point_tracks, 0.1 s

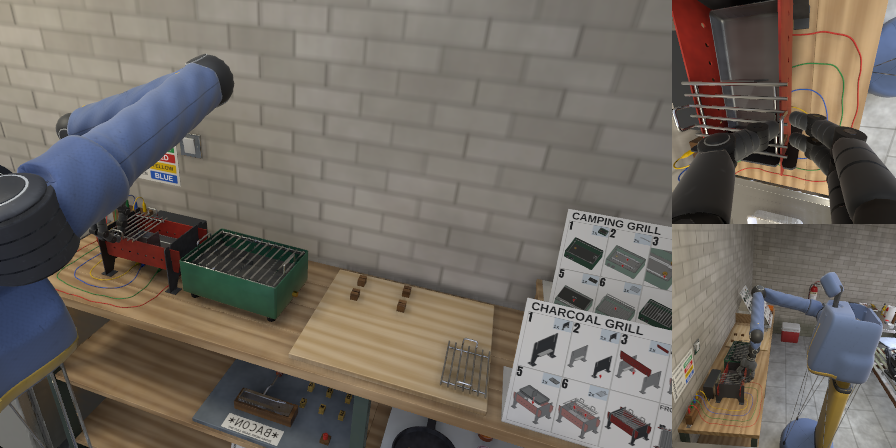R -686 26 1474, 1 75 66, -39 61 -69, 12, tips 0 -17 176, 15 16 178, -15 18 178. Base. Camera 932, 5 -88 -48
0: (102.6, 201.5, 1.395)
1: (119.1, 228.3, 1.485)
2: (112.0, 234.6, 1.463)
3: (0.000, -0.017, 0.176)
4: (0.015, 0.016, 0.178)
5: (-0.015, 0.018, 0.178)
base: (0.000, 0.000, 0.000)

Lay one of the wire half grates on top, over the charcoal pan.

0: (102.5, 201.4, 1.395)
1: (119.6, 227.6, 1.487)
2: (111.3, 235.0, 1.462)
3: (0.000, -0.020, 0.176)
4: (0.015, 0.019, 0.178)
5: (-0.015, 0.019, 0.178)
